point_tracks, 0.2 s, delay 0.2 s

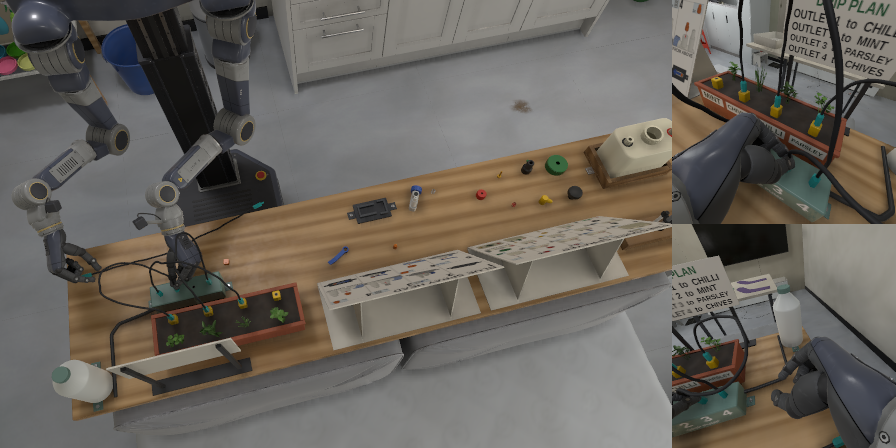R -618 124 1306, 68 47 56, -27 87 -40, 7, tips 15 32 124, 16 63 126, 7 44 74, -10 40 66, -21 39 60. L -423 156 1355, -35 85 40, -86 -46 21, 0, tips 17 -43 124, 17 -53 126, 7 -44 64, -10 -41 57, -22 -41 52. Base. Camera 2206, 1 -42 -91
0: (44.6, 250.8, 1.239)
1: (94.1, 266.9, 1.312)
2: (89.3, 276.5, 1.301)
3: (0.015, 0.032, 0.124)
4: (0.016, 0.063, 0.126)
5: (0.007, 0.044, 0.074)
6: (-0.010, 0.040, 0.066)
7: (-0.021, 0.039, 0.060)
10: (185.2, 244.6, 1.307)
11: (171.5, 280.6, 1.358)
12: (177.5, 284.2, 1.353)
13: (0.017, -0.043, 0.124)
14: (0.017, -0.053, 0.126)
15: (0.007, -0.044, 0.064)
16: (-0.010, -0.041, 0.057)
17: (-0.022, -0.041, 0.052)
base: (0.000, 0.000, 0.000)

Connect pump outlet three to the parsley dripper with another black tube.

0: (44.7, 251.9, 1.239)
1: (94.2, 267.8, 1.312)
2: (89.4, 277.4, 1.301)
4: (0.015, 0.062, 0.125)
10: (187.5, 248.0, 1.325)
11: (174.7, 282.7, 1.379)
12: (180.7, 286.3, 1.375)
13: (0.020, -0.075, 0.107)
14: (0.024, -0.016, 0.106)
15: (0.007, -0.044, 0.065)
16: (-0.011, -0.043, 0.058)
17: (-0.022, -0.042, 0.052)
